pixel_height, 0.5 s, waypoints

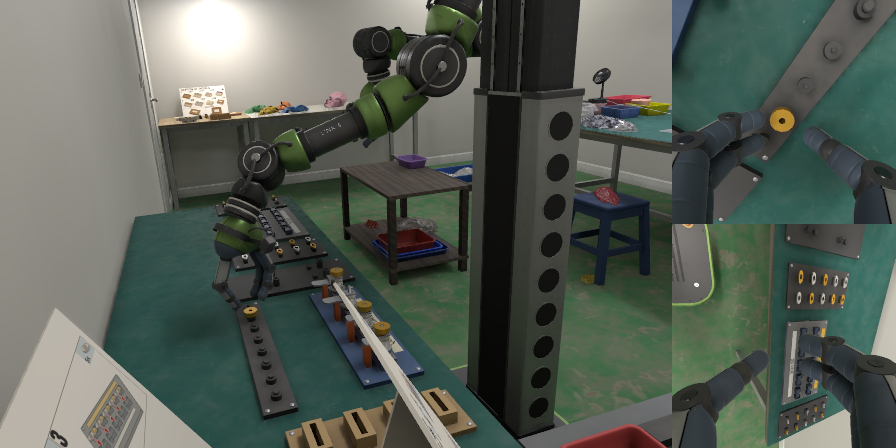R 51 201 1297, -42 88 -22, -78 -48 -40, 26, tips 0 -22 145, 12 21 147, -12 21 147. L -185 400 821, 2 100 1, -67 2 -74, 33, tips 0 26 146, 12 -24 146, -12 -24 146. Base. Camera 450, -2 31 95, 100 6 0

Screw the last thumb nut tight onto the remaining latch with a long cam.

R360137249500500500499t500501500i500500500m500500500 L247299042500501500499t500500500i500500500m500500500 B500500499
